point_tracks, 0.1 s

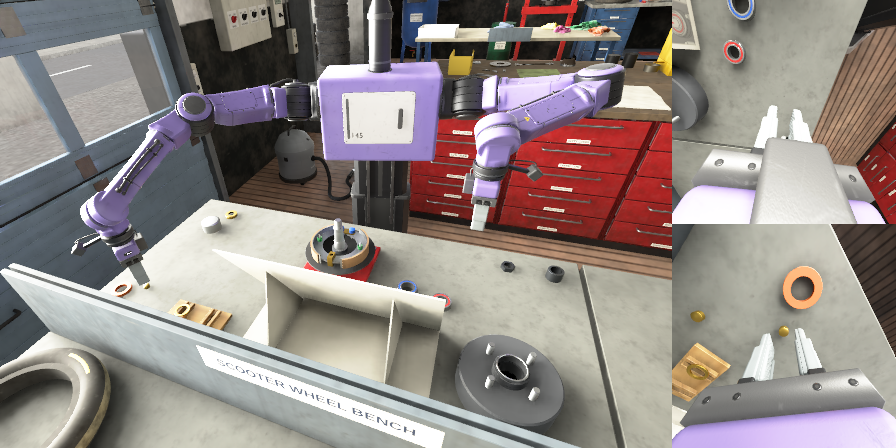R -522 137 935, 7 81 59, -62 -43 66, 32. L 334 -6 820, 6 81 59, 37 -57 73, 21. Base. Camera 672, -7 -81 -59
0: (120.5, 239.4, 0.865)
1: (142.1, 279.6, 0.918)
2: (137.2, 269.4, 0.952)
10: (487.4, 174.9, 0.749)
11: (478.2, 215.5, 0.835)
12: (476.9, 225.3, 0.805)
base: (0.000, 0.000, 0.000)

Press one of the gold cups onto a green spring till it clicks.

0: (124.8, 247.9, 0.879)
1: (145.7, 286.9, 0.933)
2: (140.7, 276.7, 0.967)
10: (487.3, 175.0, 0.749)
11: (478.1, 215.6, 0.835)
12: (476.8, 225.4, 0.805)
